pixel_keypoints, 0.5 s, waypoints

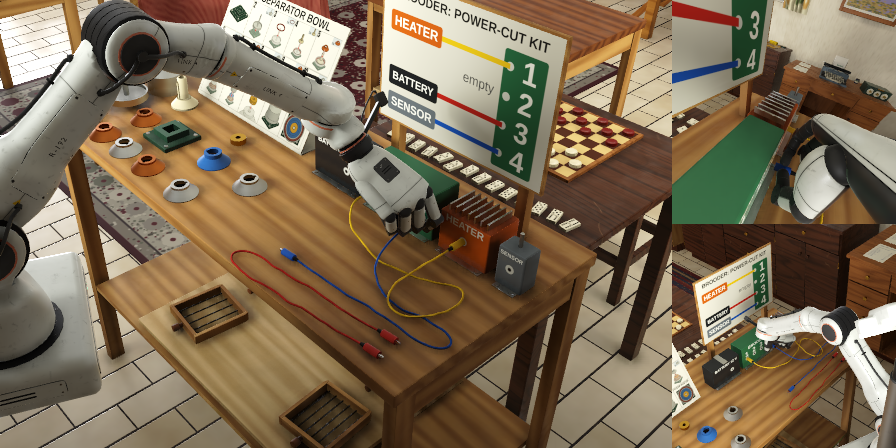R 149 4 1550, 22 64 73, 70 42 -58, 0, tips 26 54 154, 28 81 157, 9 65 89, -14 61 79, -32 60 72. Base. Camera 951, 0 -81 -59

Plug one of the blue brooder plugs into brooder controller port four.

R567437502572495502580502502t504521488i502478486m500500500r500500500l501500499 B500500500
